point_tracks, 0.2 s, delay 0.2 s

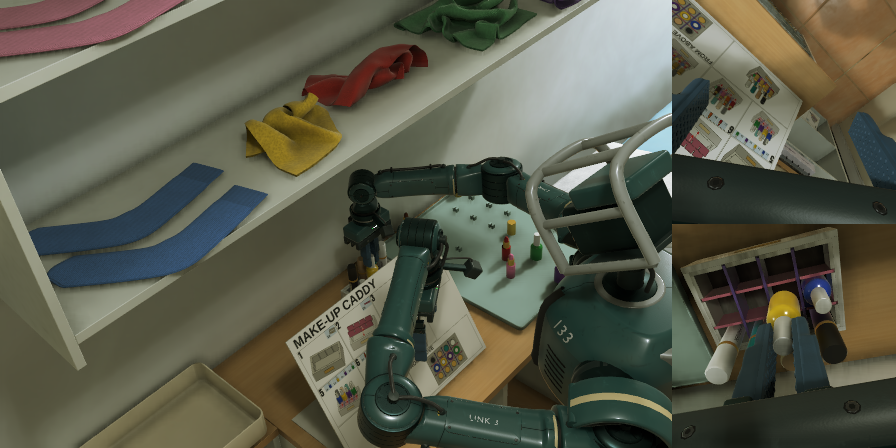R 82 82 1908, 12 78 61, -69 51 -52, 14. L 158 185 1430, 11 79 61, -23 62 -75, 110. Base. Camera 1362, -12 -79 -61
0: (365.1, 217.5, 1.835)
1: (374.8, 254.0, 1.917)
2: (365.1, 261.7, 1.899)
10: (421.4, 277.5, 1.357)
11: (419.3, 355.6, 1.381)
12: (430.0, 302.9, 1.479)
base: (0.000, 0.000, 0.000)

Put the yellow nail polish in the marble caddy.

0: (365.5, 222.2, 1.843)
1: (373.0, 259.9, 1.921)
2: (367.3, 264.4, 1.911)
10: (421.5, 277.3, 1.357)
11: (419.4, 355.4, 1.381)
12: (430.1, 302.6, 1.479)
